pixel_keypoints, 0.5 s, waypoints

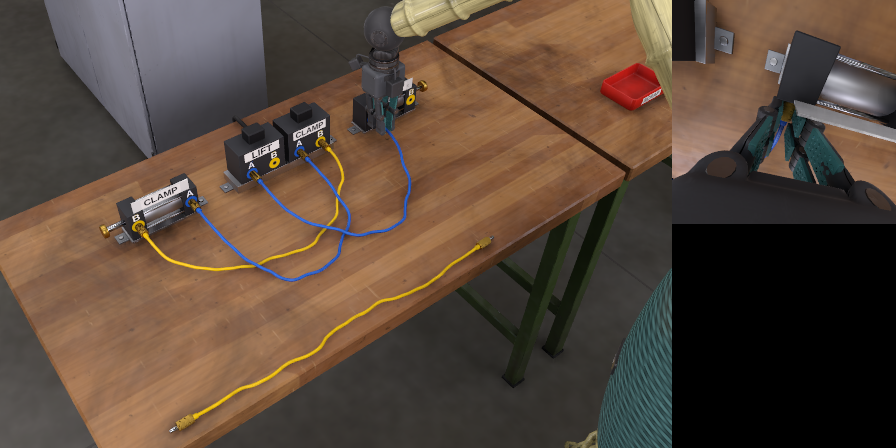R 101 -230 1639, 1 71 70, 81 -42 42, 14. Camera 1069, 1 -69 -72

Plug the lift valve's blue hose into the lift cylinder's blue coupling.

R543274505536344507544339503
